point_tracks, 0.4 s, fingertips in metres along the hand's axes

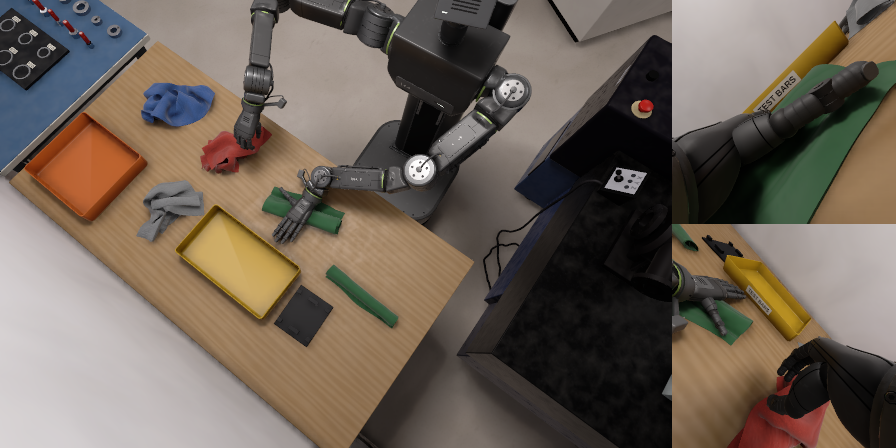R -250 -256 1289, 0 29 96, -47 85 -25, 27, tips 12 20 104, 18 59 105, 3 59 105, -11 59 102, -23 61 92. L -144 4 1364, -25 57 78, 57 -57 59, 81, tips 103 -4 28, 22 -121 81, 4 -129 85, -15 -122 82, -34 -104 71. Base. Camera 2095, 0 -28 -96
0: (245.7, 119.6, 1.174)
1: (257.7, 134.0, 1.295)
2: (249.8, 146.0, 1.283)
3 thumb: (0.012, 0.020, 0.104)
4 index: (0.018, 0.059, 0.105)
5 middle: (0.003, 0.059, 0.105)
6 ring: (-0.011, 0.059, 0.102)
7 little: (-0.023, 0.061, 0.092)
10: (297.3, 201.7, 1.270)
11: (300.3, 215.5, 1.394)
12: (280.7, 233.1, 1.335)
13 thumb: (0.103, -0.004, 0.028)
14 index: (0.022, -0.121, 0.081)
15 middle: (0.004, -0.129, 0.085)
16 ring: (-0.015, -0.122, 0.082)
17 little: (-0.034, -0.104, 0.071)
base: (0.000, 0.000, 0.000)

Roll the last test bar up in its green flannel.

0: (245.7, 119.8, 1.174)
1: (257.6, 134.1, 1.295)
2: (249.8, 146.2, 1.283)
3 thumb: (0.013, 0.019, 0.104)
4 index: (0.018, 0.060, 0.105)
5 middle: (0.003, 0.060, 0.105)
10: (296.7, 200.3, 1.256)
11: (299.6, 214.5, 1.380)
12: (279.9, 232.2, 1.320)
13 thumb: (0.103, -0.003, 0.028)
15 middle: (0.003, -0.129, 0.086)
17 little: (-0.034, -0.103, 0.072)
